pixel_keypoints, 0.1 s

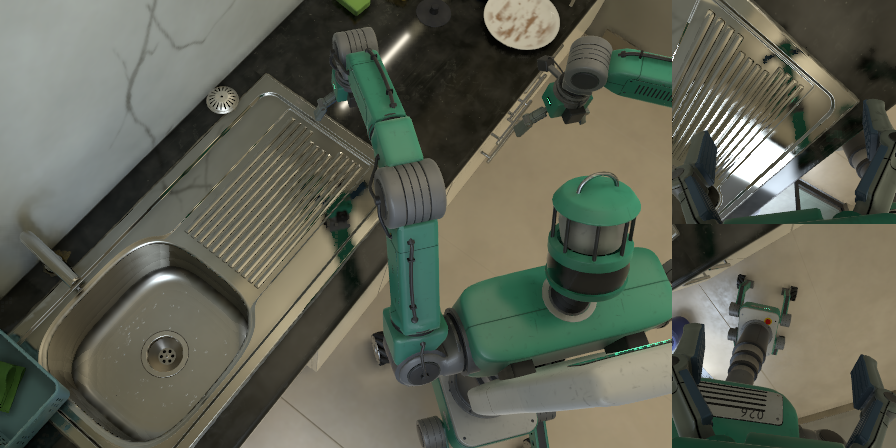R 435 -200 1431, -4 38 93, 97 -20 13, 116. L 27 -242 1500, -4 38 92, 97 -20 13, 116. Base. Camera 2353, 4 -37 -93

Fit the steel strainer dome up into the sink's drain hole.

R730306500679363500741344500 L515284500542322500481340500 B498497453
